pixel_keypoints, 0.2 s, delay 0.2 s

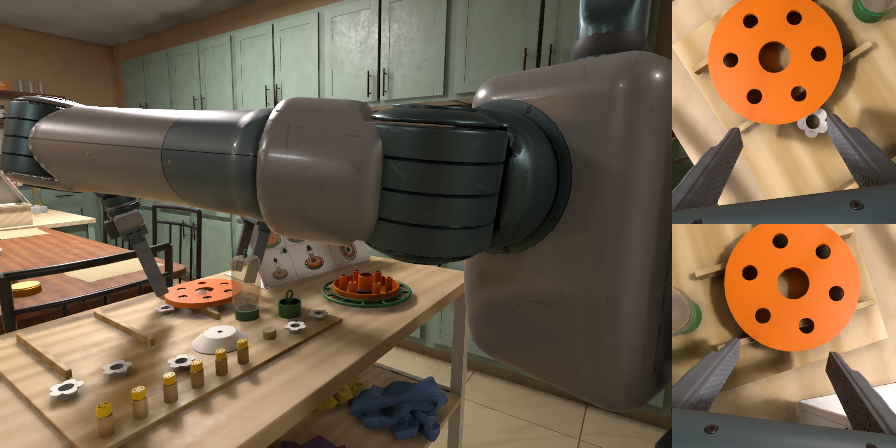R -217 112 955, -27 96 1, -48 -14 87, 97. L -381 125 868, 27 91 30, 48 15 -87, 95. Base. Camera 1154, 0 -99 -17

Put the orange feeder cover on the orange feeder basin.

R421496500 L300509501 B500500500
